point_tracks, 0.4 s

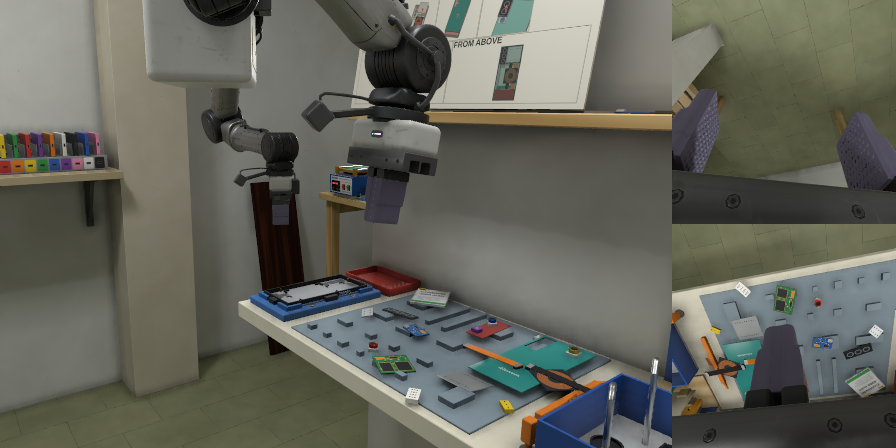R 53 -13 630, -16 98 10, -60 -18 78, 0. L -140 -21 1381, -1 98 21, -11 -21 97, 94. Base. Camera 314, 1 -98 -21
0: (398.6, 107.2, 0.617)
1: (387.0, 212.9, 0.622)
2: (375.5, 210.2, 0.637)
10: (279.0, 167.5, 1.356)
11: (279.2, 210.6, 1.436)
12: (280.0, 219.2, 1.326)
base: (0.000, 0.000, 0.000)

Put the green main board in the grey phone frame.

0: (416.4, 116.8, 0.601)
1: (406.1, 225.5, 0.606)
2: (393.6, 222.3, 0.622)
10: (279.1, 167.4, 1.356)
11: (279.3, 210.6, 1.436)
12: (280.0, 219.2, 1.325)
